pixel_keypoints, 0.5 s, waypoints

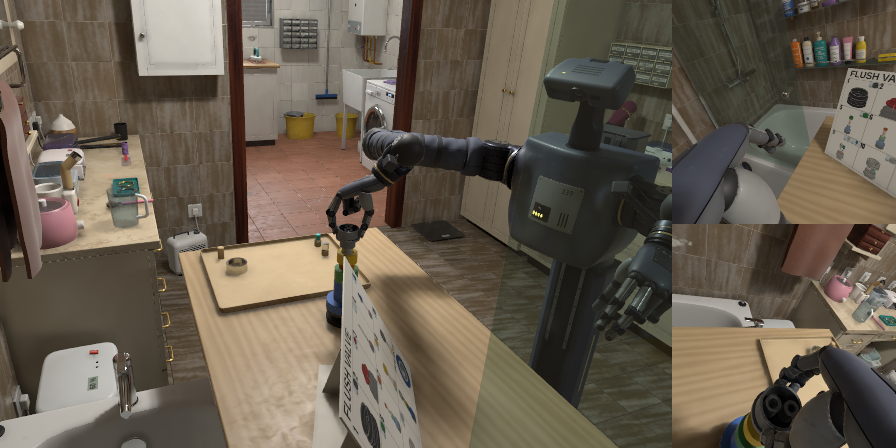R 29 13 1189, -12 97 19, -96 -17 24, 42, tips 16 19 124, 25 75 126, 6 76 126, -10 43 56, -22 42 51. L 410 141 803, -52 80 32, 36 -14 92, 96, tips 15 13 123, 24 -105 124, 6 -106 125, -10 -40 66, -21 -39 59. Base. Camera 727, 4 -91 -40

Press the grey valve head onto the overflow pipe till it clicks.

R519430500529513498495504502t500490500i499511500m500510500r500498504l500498504 L819545500t500500500i500500500r500500499l500500500 B500500500
